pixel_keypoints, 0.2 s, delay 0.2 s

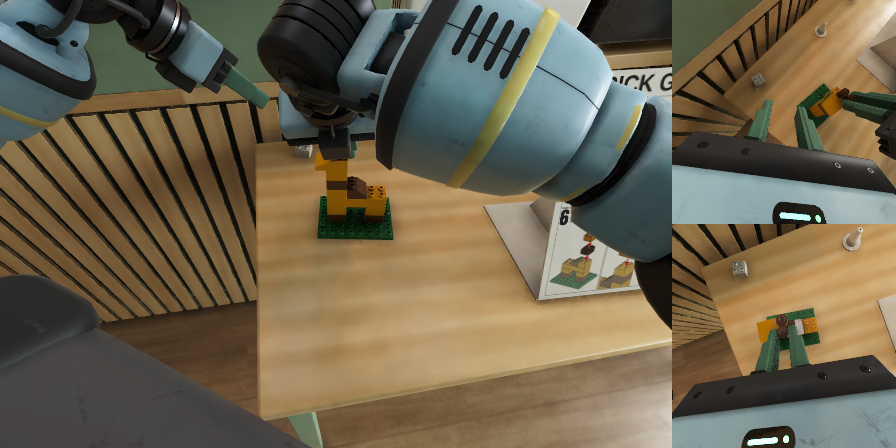R 7 -103 449, 10 17 98, 99 -5 -9, 14. L -119 -186 458, 51 19 84, 61 61 -51, 32. Base. Camera 435, 0 -65 -76

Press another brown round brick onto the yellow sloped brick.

R515320505501390501516390508 L337216500 B500500500
